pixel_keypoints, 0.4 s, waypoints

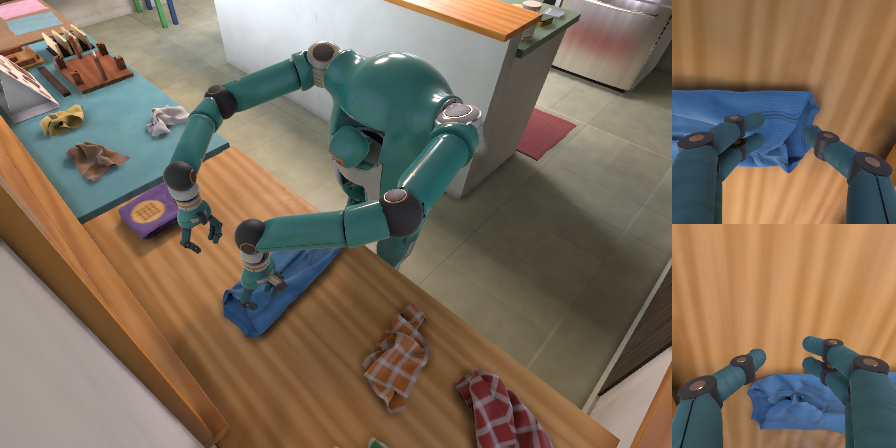R -368 53 1124, 3 71 70, 62 -56 55, 36, tips 0 -27 146, 12 26 147, -12 26 147. L -183 183 993, -5 67 74, -63 55 -54, 37, tips 0 28 146, 12 -27 147, -12 -26 147. Base. Camera 1761, 0 -67 -74

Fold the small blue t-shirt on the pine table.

R374523456378575463392559459t500500500i500500500m500500500 L417582514413634513432608516t500500500i500500500m500500500 B500500500
